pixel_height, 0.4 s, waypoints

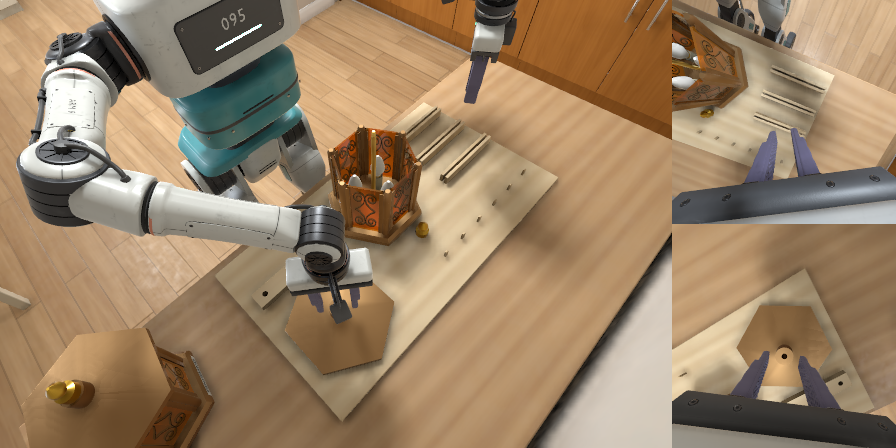R -55 674 235, 0 100 0, -99 0 -11, 54. L 249 568 665, 0 100 0, 27 0 96, 26. Base. Camera 781, -7 85 52, 100 8 0

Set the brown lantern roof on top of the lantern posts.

R337308071 L470091213 B500500500
